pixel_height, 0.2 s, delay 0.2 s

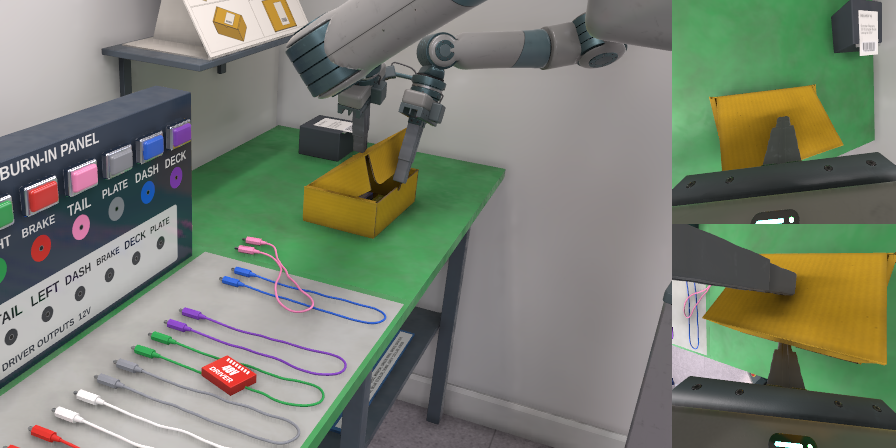R 167 533 1465, -22 93 -31, 39 37 84, 0. L 82 485 1506, 6 93 37, 39 -36 85, 0. Base. Camera 629, 3 40 91, 100 -7 0

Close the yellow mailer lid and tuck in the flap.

R396174097503503507500 L363152128499500500501 B500500500
